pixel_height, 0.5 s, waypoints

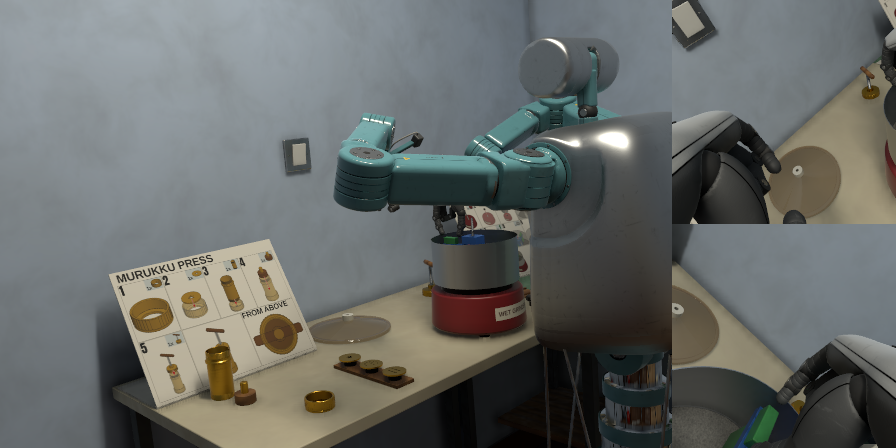R 265 291 1728, -1 100 3, -65 -3 76, 27, tips 16 17 125, 16 74 125, 6 45 65. L 93 201 1517, 23 97 11, 44 0 -90, 25, tips 16 -19 106, 16 -75 108, 6 -43 74. Base. Camera 528, -1 14 99, 100 10 0

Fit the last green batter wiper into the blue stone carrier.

R453217263500500500503t500499500i499505500m500499508 L385212326500500499501t500500500i500500500m500500500 B500500500
